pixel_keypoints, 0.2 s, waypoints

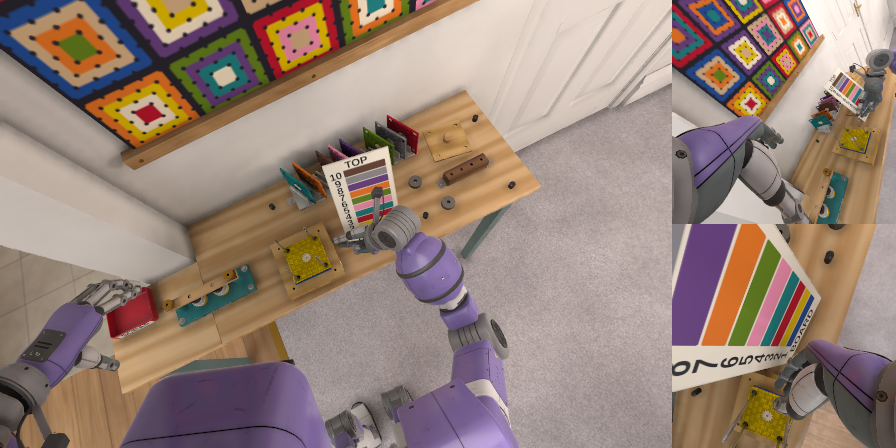R 12 41 879, -84 17 52, 54 13 83, 11, tips 15 34 124, 24 60 126, 6 60 126, -10 41 59. L -339 162 559, 8 18 98, -16 97 -17, 96, tips 15 12 123, 21 -106 124, 4 -106 125, -13 -107 122. Base. Camera 926, -16 -33 -93

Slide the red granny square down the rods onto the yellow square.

R563499458514509470523509476t500500500i500500500m500500500r500499506 L222666500 B500500500
